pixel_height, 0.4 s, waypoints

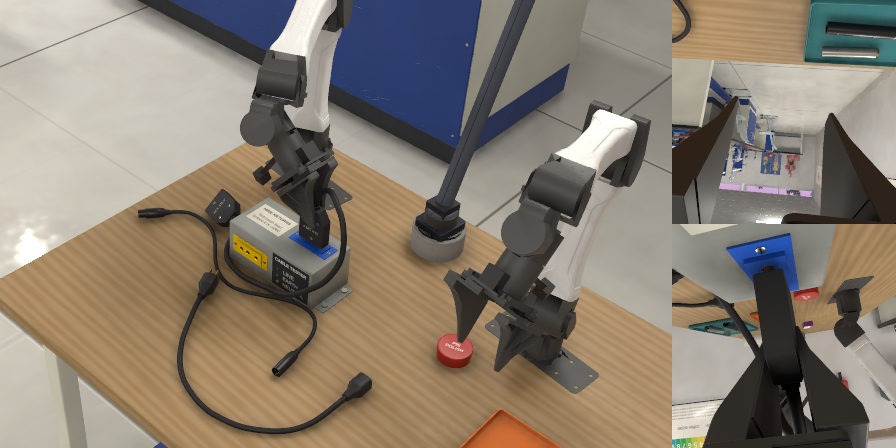R 29 1095 1360, 57 64 -51, 66 1 75, 18. L 266 1028 1006, -49 75 -44, 62 -6 -79, 69. Camera 1234, 4 63 78, 100 -6 0

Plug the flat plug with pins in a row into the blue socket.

R313221134499501501490 L481349205500500500500
